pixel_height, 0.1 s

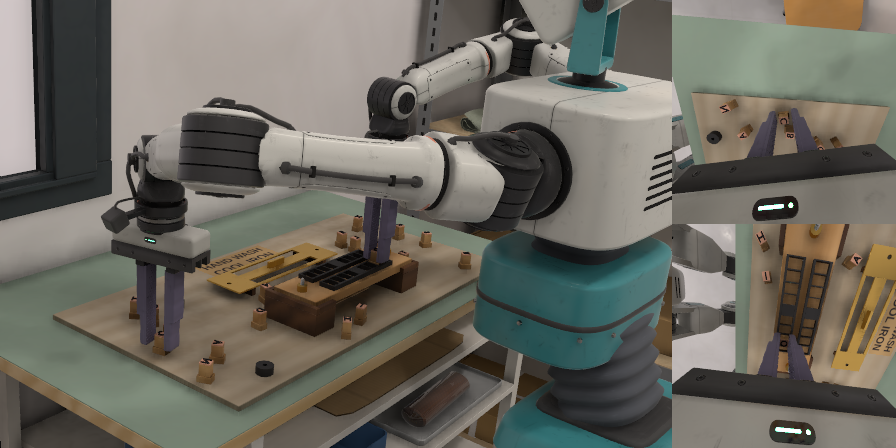R 110 529 1413, 0 100 0, -80 0 60, 15. L -201 581 1151, 1 100 0, -91 1 41, 28. Base. Camera 615, 3 32 95, 100 -8 0

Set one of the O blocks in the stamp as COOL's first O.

R376252085500500500512 L159336034500500500481 B500500500
